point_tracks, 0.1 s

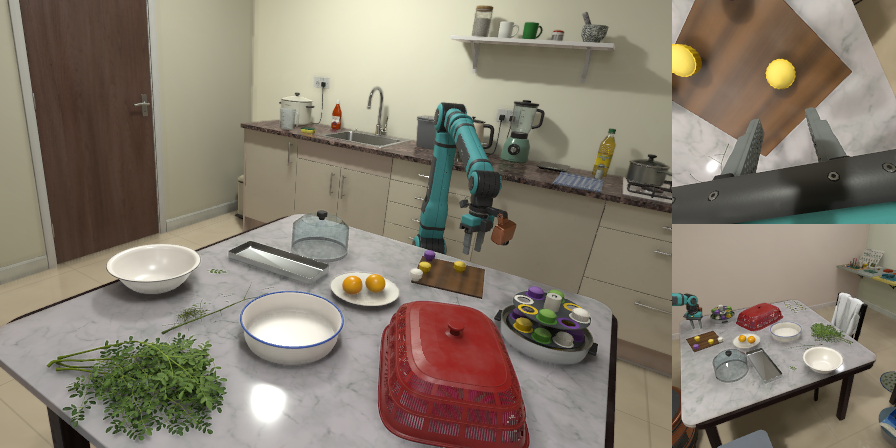R 452 83 1471, -8 94 34, 83 -13 54, 48. Base. Camera 654, 9 -94 -34
0: (477.8, 214.0, 1.430)
1: (464.1, 249.7, 1.452)
2: (477.7, 246.5, 1.489)
base: (0.000, 0.000, 0.000)

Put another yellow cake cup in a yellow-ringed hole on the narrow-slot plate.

0: (468.1, 221.0, 1.472)
1: (454.8, 255.5, 1.495)
2: (468.3, 252.3, 1.531)
